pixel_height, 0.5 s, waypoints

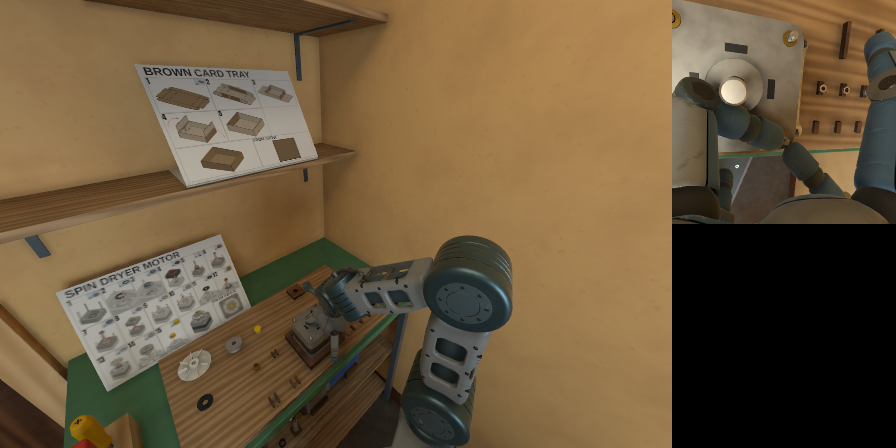R -12 631 485, -4 91 40, 100 0 9, 6, tips 0 -13 127, 99 0 155, 0 12 126, -98 0 155. Base. Camera 729, 0 50 87, 100 0 0

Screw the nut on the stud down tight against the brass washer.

R330321099500460500506t500497501i523500485m500504501r476500484 B500500500
